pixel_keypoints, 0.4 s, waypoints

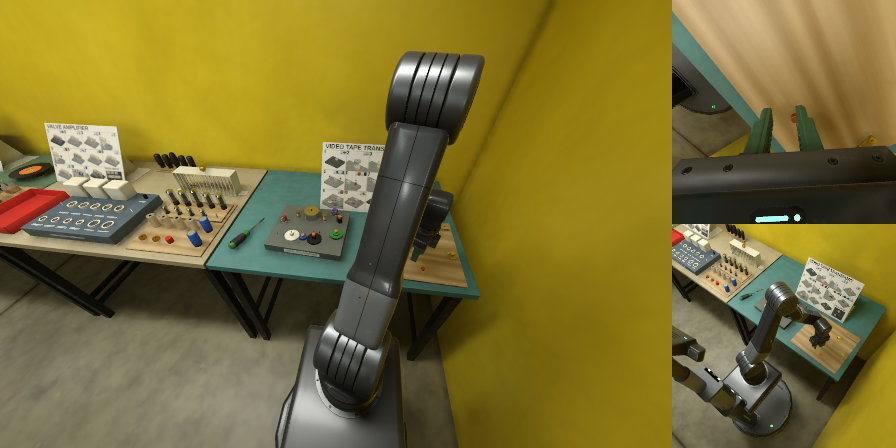R 276 106 771, -1 72 69, 59 -56 58, 25. Base. Head 8 43. Camera 1527, 0 -72 -69

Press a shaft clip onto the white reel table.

R600518507587560506592546506 B500500500
